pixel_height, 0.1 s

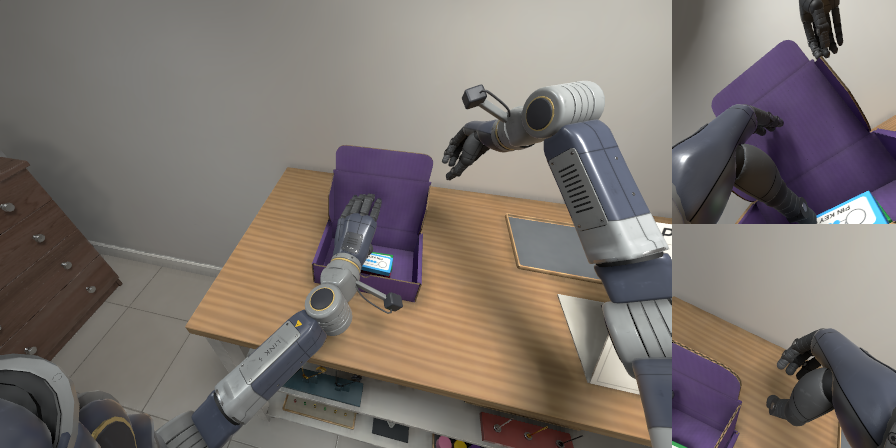R 242 341 531, -32 94 14, 18 -9 98, 36, tips 15 22 124, 21 72 125, 4 72 125, -13 72 122, -28 74 109. L 78 465 477, 27 54 80, -17 84 -51, 96, tips 17 20 120, 21 -106 124, 4 -109 125, -12 -109 120, -28 -106 101. Base. Head 12 44. Camera 576, 0 69 72, 100 0 0

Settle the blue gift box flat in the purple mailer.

R437155251497503492492t500506500i500495500m500495500r500495500l500495500 L369228096502499499500t500508496i500499500m500500500r500500500l500500501 B500500500
